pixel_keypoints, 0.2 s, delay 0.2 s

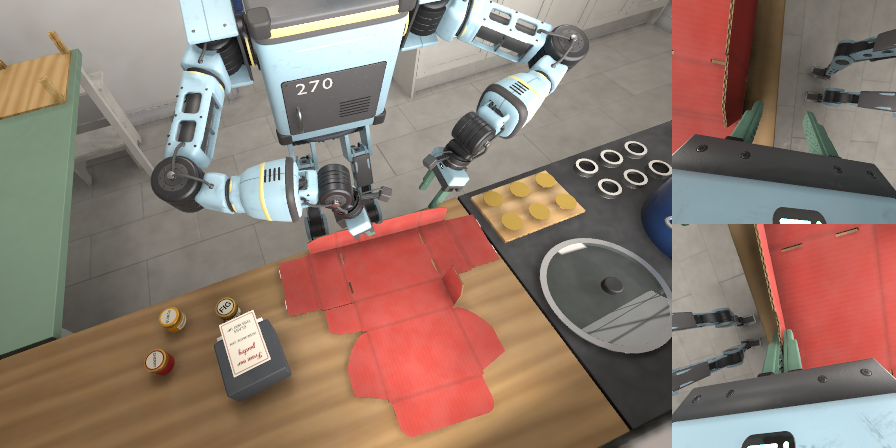R 83 14 877, 41 43 80, 26 79 -56, 3. L 248 -77 936, -28 61 74, -23 -79 56, 56. Base. Camera 1629, -6 -56 -83

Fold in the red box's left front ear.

R515474502531504500532511505 L615444461585475465597509463 B500500500
